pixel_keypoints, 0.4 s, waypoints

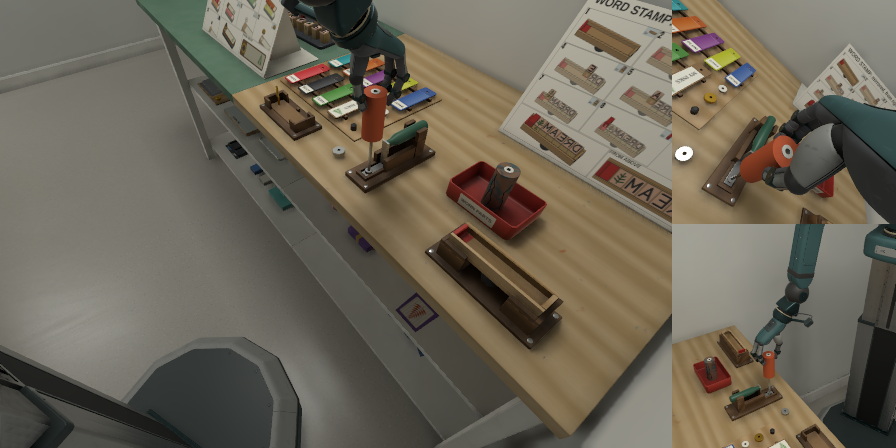R 66 -211 585, 1 63 78, 83 -43 34, 32, tips 15 23 124, 23 69 125, 6 70 125. Base. Camera 502, -1 -63 -78

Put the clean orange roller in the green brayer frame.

R542227540528338538545328528t501518495i499492498m500491497 B500500500
